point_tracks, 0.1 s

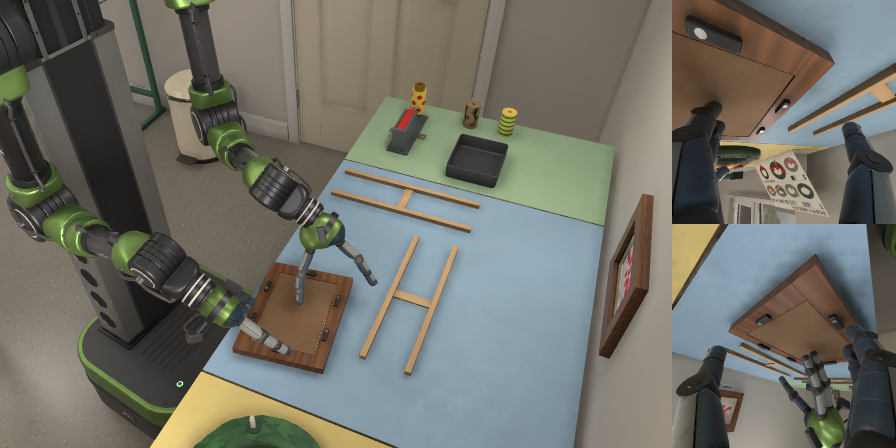R -135 189 1093, 56 43 70, -55 -43 71, 126, tips 0 -75 146, 12 74 146, -12 74 147. L -2 127 1177, 23 96 16, 97 -23 -1, 126, tips 0 75 145, 12 -74 147, -12 -74 147. Base. Camera 1722, 0 -72 -69
0: (217.2, 303.2, 1.008)
1: (281.9, 347.7, 1.041)
2: (245.2, 303.9, 1.145)
3: (0.000, -0.075, 0.146)
4: (0.012, 0.074, 0.146)
5: (-0.012, 0.074, 0.147)
10: (320.3, 229.0, 1.157)
11: (369.7, 278.1, 1.176)
12: (298.8, 294.7, 1.177)
13: (0.000, 0.075, 0.145)
14: (0.012, -0.074, 0.147)
15: (-0.012, -0.074, 0.147)
base: (0.000, 0.000, 0.000)

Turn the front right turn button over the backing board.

0: (222.5, 305.4, 1.020)
1: (286.6, 348.6, 1.054)
2: (248.9, 305.2, 1.156)
4: (0.012, 0.075, 0.147)
5: (-0.012, 0.075, 0.147)
10: (320.2, 232.3, 1.164)
11: (369.4, 281.0, 1.183)
12: (298.9, 297.6, 1.185)
13: (0.000, 0.075, 0.146)
15: (-0.012, -0.074, 0.146)
